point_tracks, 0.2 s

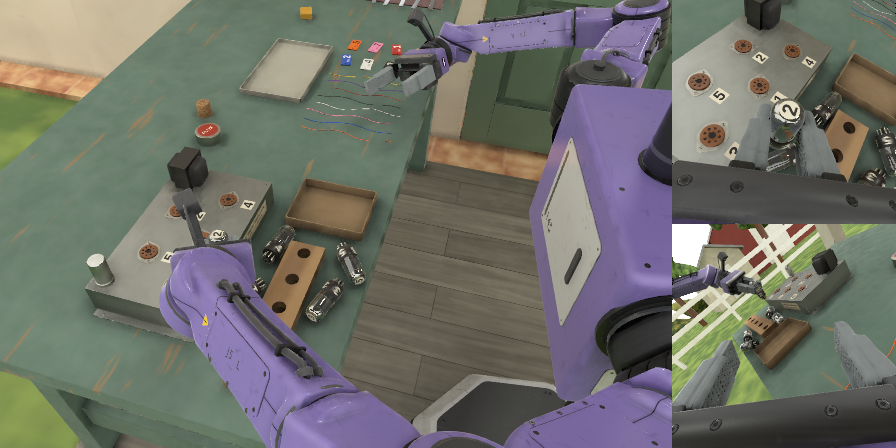R 103 -264 1050, -71 56 -44, -62 -20 76, 94. L -163 35 768, -13 -18 98, 99 -13 11, 27. Camera 697, 0 -69 -72
0: (428.2, 59.2, 1.102)
1: (410.2, 85.9, 1.007)
2: (368.9, 85.6, 1.093)
10: (212.0, 269.8, 0.651)
11: (236.3, 245.4, 0.770)
12: (202.5, 249.8, 0.765)

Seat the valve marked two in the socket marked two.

10: (205.2, 234.8, 0.685)
11: (207.8, 218.3, 0.801)
12: (193.2, 221.9, 0.796)
